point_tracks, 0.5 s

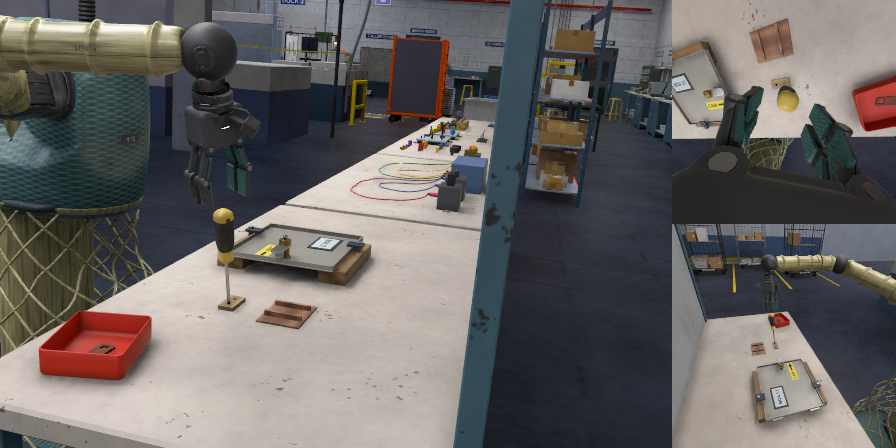R -194 -58 1138, 0 88 48, -72 33 -61, 62. Camera 466, 7 -97 -24
0: (213.7, 120.6, 1.080)
1: (239.1, 181.4, 1.163)
2: (198.9, 196.1, 1.113)

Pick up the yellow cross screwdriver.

0: (218.7, 162.2, 1.105)
1: (239.2, 219.1, 1.186)
2: (206.8, 232.5, 1.145)
